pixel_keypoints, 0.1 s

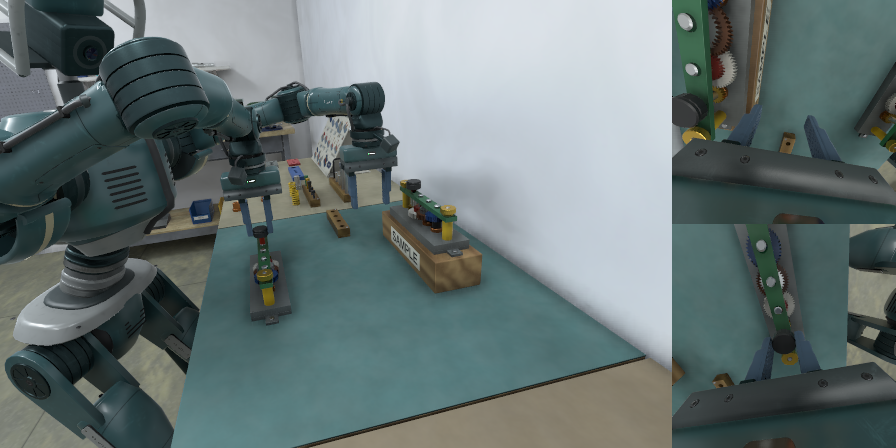R -158 8 762, 9 92 37, -97 16 -17, 30. L 74 -51 799, 8 92 38, -97 15 -17, 60. Base. Camera 384, -8 -92 -37

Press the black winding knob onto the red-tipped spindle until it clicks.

R413424504428507501418510507 L530381500 B500500500
